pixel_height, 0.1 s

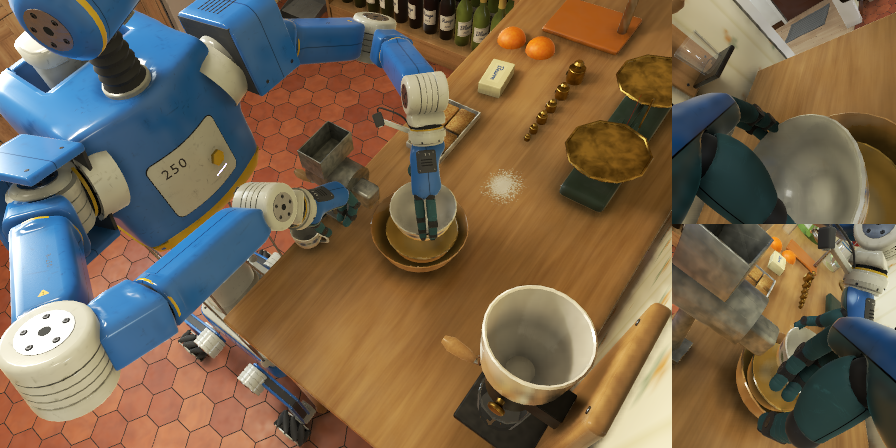R -110 784 512, 3 100 2, 75 -4 66, 22, tips 14 28 124, 21 65 125, 4 65 126. L 54 842 573, 0 100 -2, -3 2 100, 96, tips 15 22 118, 21 -112 121, 4 -114 120. Camera 989, -11 83 54, 99 14 0

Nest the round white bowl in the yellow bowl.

R334223205500500500499t500500500i500500500m500500500 L420214120500500500500t499484505i500516505m500506501
